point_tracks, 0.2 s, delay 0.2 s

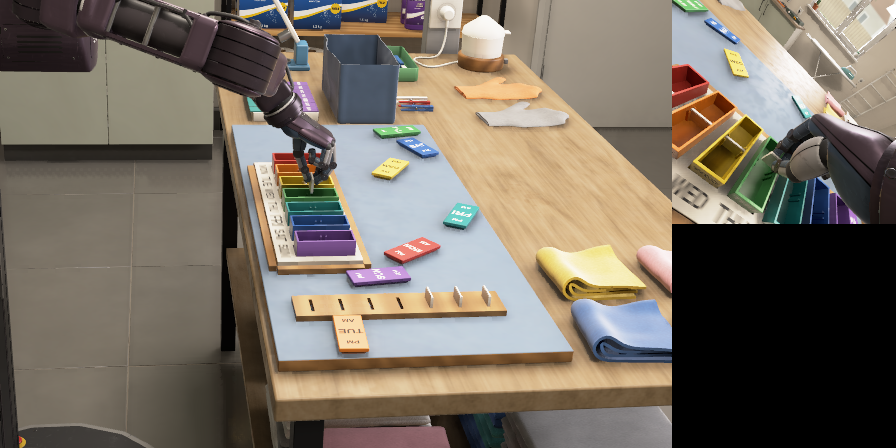R -40 -79 1844, -6 91 41, 99 -1 17, 1, tips 13 33 105, 20 46 105, 5 46 105, -8 34 50, -18 34 45. Base. Camera 773, 5 -91 -41
0: (314.6, 105.3, 1.795)
1: (304.8, 174.9, 1.842)
2: (317.2, 174.9, 1.846)
3: (0.013, 0.033, 0.105)
4: (0.020, 0.046, 0.105)
5: (0.005, 0.046, 0.105)
6: (-0.008, 0.034, 0.050)
7: (-0.018, 0.034, 0.045)
base: (0.000, 0.000, 0.000)

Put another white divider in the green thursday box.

0: (314.2, 112.8, 1.801)
1: (304.6, 182.1, 1.848)
2: (316.6, 182.0, 1.852)
3: (0.014, 0.039, 0.102)
4: (0.019, 0.044, 0.105)
5: (0.005, 0.043, 0.104)
7: (-0.018, 0.033, 0.045)
